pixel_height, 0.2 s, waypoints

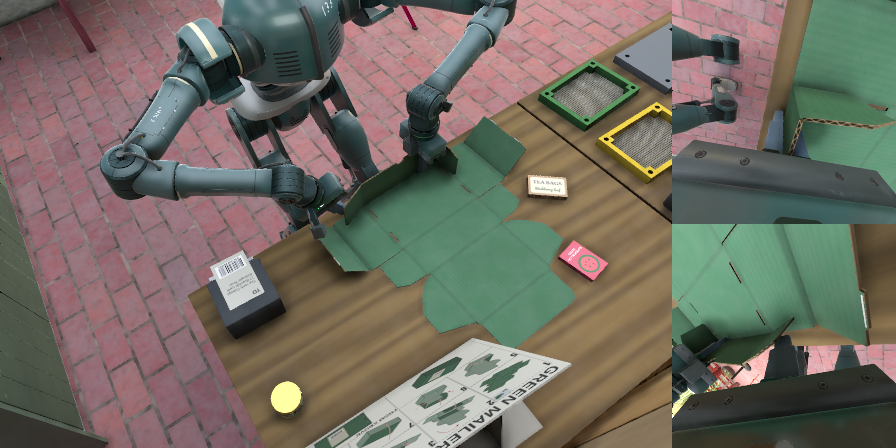R -75 903 618, 41 87 29, -81 49 -33, 0. L 117 942 759, 0 100 0, 56 0 -83, 5. Base. Camera 957, -8 84 54, 100 9 0

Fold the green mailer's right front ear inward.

R350212053500500499500 L420166008500500501503 B500500500
